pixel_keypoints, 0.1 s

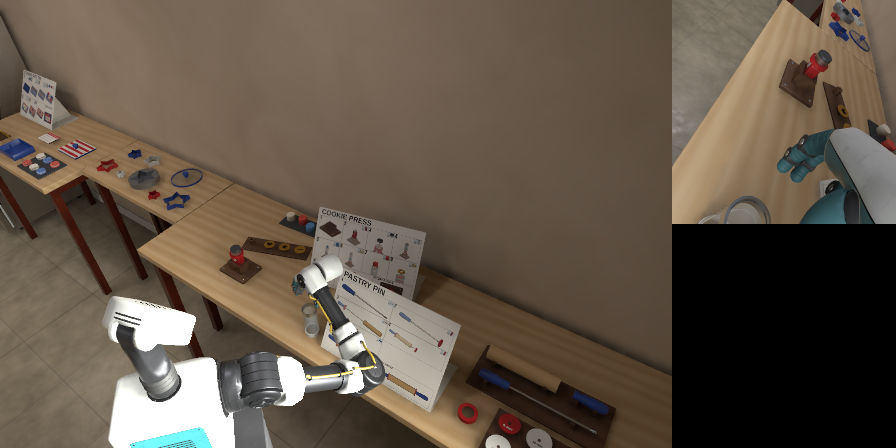R -96 244 1585, 7 77 64, -71 -41 57, 73, tips 15 3 124, 24 91 126, 6 90 125, -10 40 66, -22 39 60. Base. Camera 1380, -6 -76 -64

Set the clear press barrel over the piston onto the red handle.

R468577507480624507462603506t500500500i500500500m500500500r500500499l500500500 B500500500
